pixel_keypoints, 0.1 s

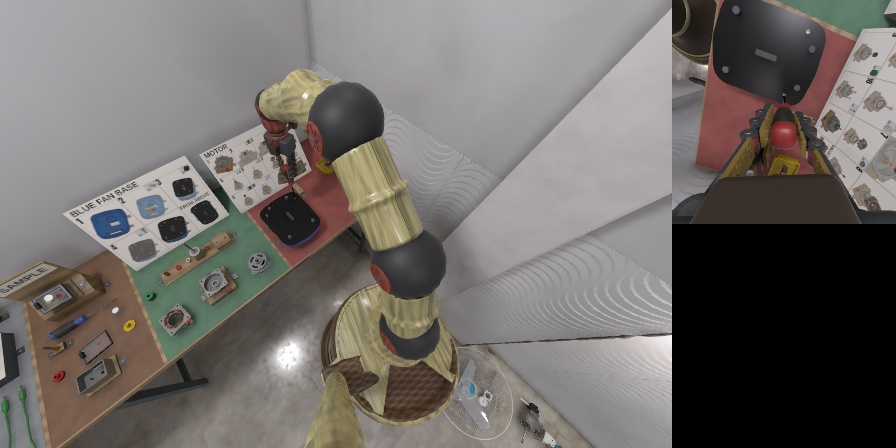R -186 -200 876, 0 49 87, -89 -39 22, 28. Camera 1705, 0 -50 -87

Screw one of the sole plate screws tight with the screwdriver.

R445389504453426505451421502
